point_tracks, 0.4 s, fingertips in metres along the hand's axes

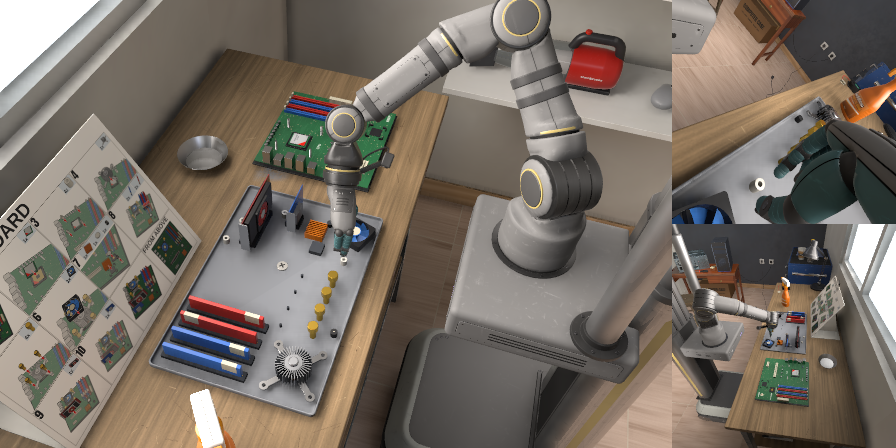R 15 37 1129, -3 65 76, -9 76 -65, 12, tips 13 21 104, 13 55 105, 5 36 63. Base. Camera 926, 3 -65 -76
0: (346.2, 197.8, 1.038)
1: (343.9, 236.5, 1.140)
2: (342.4, 250.6, 1.119)
3 thumb: (0.013, 0.021, 0.104)
4 index: (0.013, 0.055, 0.105)
5 middle: (0.005, 0.036, 0.063)
base: (0.000, 0.000, 0.000)

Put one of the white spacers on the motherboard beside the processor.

0: (346.3, 205.7, 1.041)
1: (343.5, 244.0, 1.142)
2: (342.9, 257.5, 1.122)
3 thumb: (0.013, 0.023, 0.104)
4 index: (0.013, 0.056, 0.105)
5 middle: (0.005, 0.036, 0.062)
